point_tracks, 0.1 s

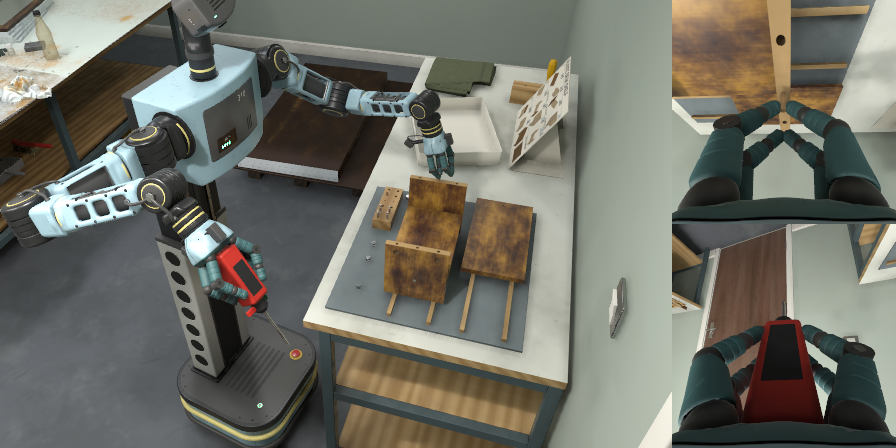R -158 110 1052, 64 76 12, 55 -56 62, 35, tips 18 -27 129, 19 24 130, -19 25 130, -19 -25 130. L 319 -152 1748, 35 78 52, 35 -62 70, 3, tips 18 9 131, 19 -10 131, -19 -6 130, -19 6 130. Base. Camera 1277, -3 -76 -65
0: (200.7, 233.9, 1.037)
1: (235.6, 295.4, 1.035)
2: (255.5, 276.1, 1.069)
3: (0.018, -0.027, 0.129)
4: (0.019, 0.024, 0.130)
5: (-0.019, 0.025, 0.130)
6: (-0.019, -0.025, 0.130)
10: (433.2, 136.0, 1.685)
11: (444.7, 169.0, 1.756)
12: (443.0, 173.3, 1.740)
13: (0.018, 0.009, 0.131)
14: (0.019, -0.010, 0.131)
15: (-0.019, -0.006, 0.130)
16: (-0.019, 0.006, 0.130)
base: (0.000, 0.000, 0.000)

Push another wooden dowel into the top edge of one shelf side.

0: (200.7, 233.4, 1.036)
1: (238.4, 292.2, 1.039)
2: (252.9, 278.2, 1.064)
3: (0.018, 0.005, 0.115)
4: (0.022, -0.021, 0.101)
5: (-0.015, -0.020, 0.103)
6: (-0.015, 0.019, 0.102)
10: (433.2, 136.3, 1.686)
11: (444.6, 169.3, 1.756)
12: (443.0, 173.4, 1.741)
13: (0.018, 0.010, 0.131)
14: (0.019, -0.011, 0.131)
15: (-0.019, -0.007, 0.130)
16: (-0.019, 0.007, 0.130)
